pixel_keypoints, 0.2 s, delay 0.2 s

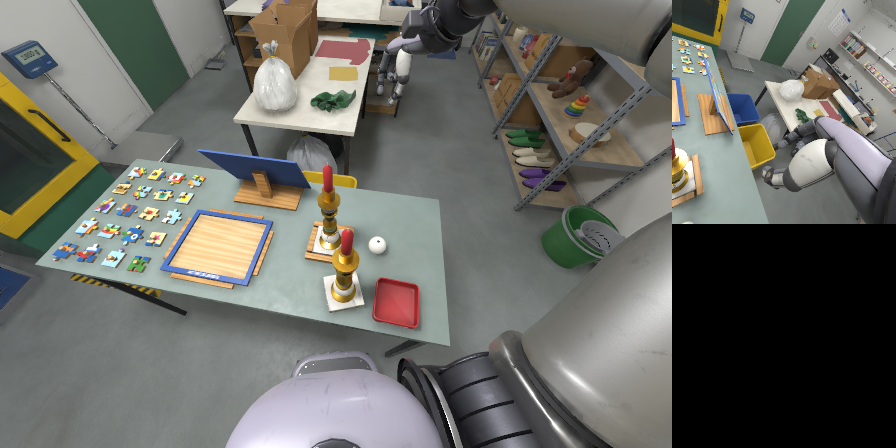R 97 -250 447, -19 61 77, -37 -77 52, 19, tips 13 17 104, 13 61 105, 5 37 62, -9 34 55. Base. Head -5 57. Camera 681, 0 -55 -83

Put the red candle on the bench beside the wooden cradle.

R537294712522392622505376617t499493501i499507501m500500500r500500501 B500500500 E501499
